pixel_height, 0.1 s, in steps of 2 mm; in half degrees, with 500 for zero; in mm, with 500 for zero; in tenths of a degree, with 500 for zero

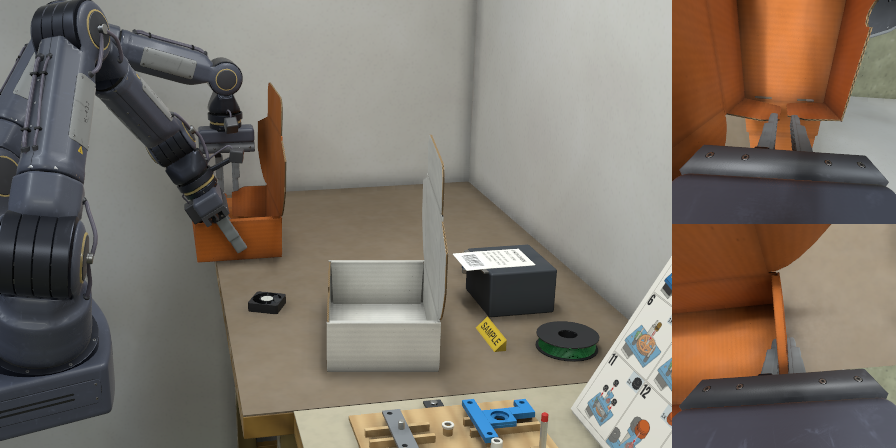R -179 576 1589, 49 87 8, 17 -1 -99, 9. L -223 533 1824, 0 100 0, -99 0 -16, 18. Base. Camera 1459, 0 32 95, 100 0 0

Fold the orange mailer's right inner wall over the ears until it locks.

R237241442501501500498 L227187460499500501501 B500500500
